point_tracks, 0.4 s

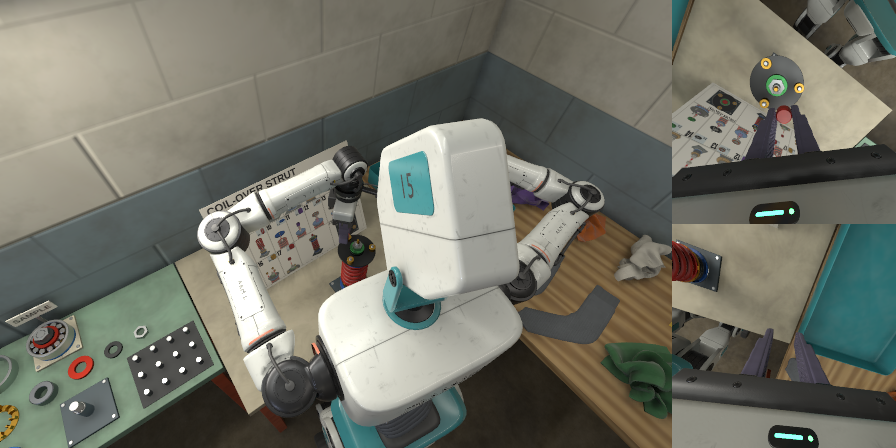R 318 -33 1074, -2 61 80, 70 -56 44, 36. L 24 29 942, -2 61 79, -21 77 -60, 25. Base. Camera 1856, 2 -61 -80
0: (447.0, 186.0, 0.978)
1: (431.4, 217.4, 1.062)
2: (441.5, 207.6, 1.086)
10: (345.9, 205.0, 0.847)
11: (342.1, 240.0, 0.928)
12: (345.3, 227.0, 0.955)
base: (0.000, 0.000, 0.000)

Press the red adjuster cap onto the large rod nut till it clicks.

0: (447.1, 185.9, 0.978)
1: (431.4, 217.4, 1.061)
2: (441.5, 207.7, 1.086)
10: (353.8, 202.9, 0.844)
11: (350.1, 236.4, 0.929)
12: (352.1, 226.6, 0.949)
